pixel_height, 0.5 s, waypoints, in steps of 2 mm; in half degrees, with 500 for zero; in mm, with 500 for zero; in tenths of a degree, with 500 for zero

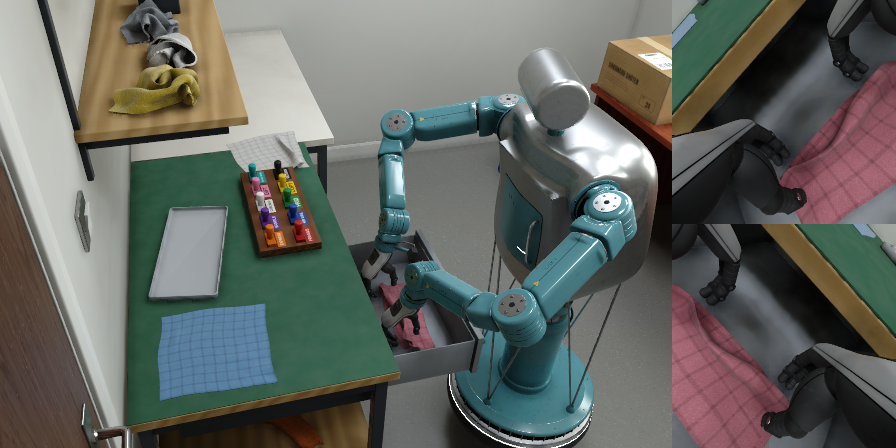R 146 1221 1294, 35 93 12, -88 37 -30, 46, tips 15 16 124, 21 77 125, 4 78 126. L 191 1221 1114, 37 93 6, 92 -37 15, 46, tips 15 -16 124, 21 -77 125, 4 -77 125. Base. Camera 1901, 1 61 79, 100 -1 0

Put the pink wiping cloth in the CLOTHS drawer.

R385257396492499526499t500499500i500502500m500500500 L408303396495500528501t500501500i500499500m500498500 B500500500
